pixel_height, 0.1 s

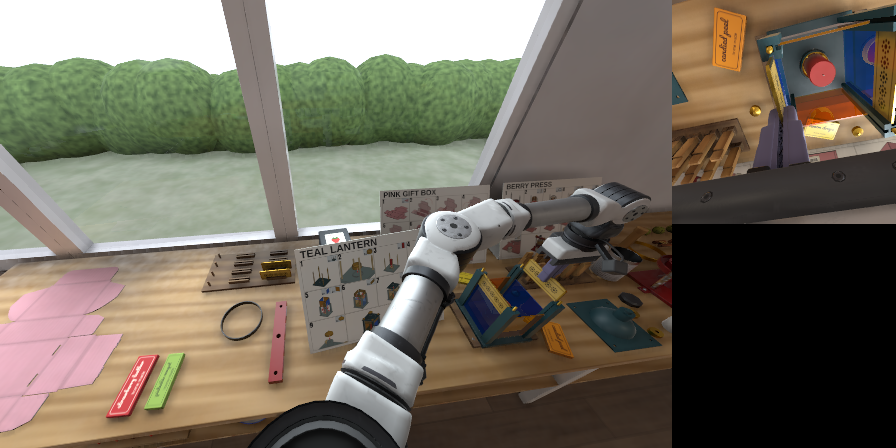R 540 465 363, 0 100 0, -99 0 -13, 2. Base. Head -7 39. Camera 676, 0 63 78, 100 0 0

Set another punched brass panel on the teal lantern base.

R544276205500500500498 B500500500 E499500
